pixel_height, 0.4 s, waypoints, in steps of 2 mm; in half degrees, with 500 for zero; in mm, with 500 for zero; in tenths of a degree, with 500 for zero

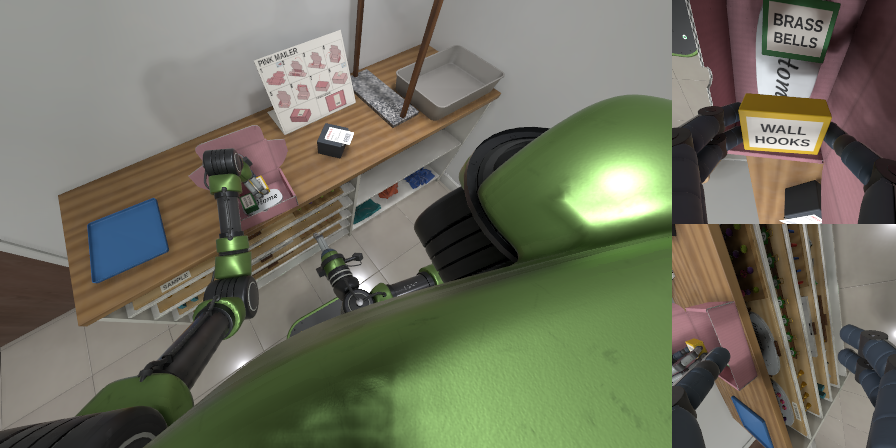R -42 672 221, -31 77 56, 30 64 -71, 97, tips 0 -58 145, 12 56 147, -12 56 147. L -283 678 481, 22 97 12, -52 1 85, 64, tips 0 41 145, 12 -41 147, -12 -41 147. Base. Camera 1593, 0 90 43, 100 0 0

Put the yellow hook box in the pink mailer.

R321252461500500500501t500500500i500500500m500500500 L262186448502505500486t500487498i500512499m500512499 B500500500
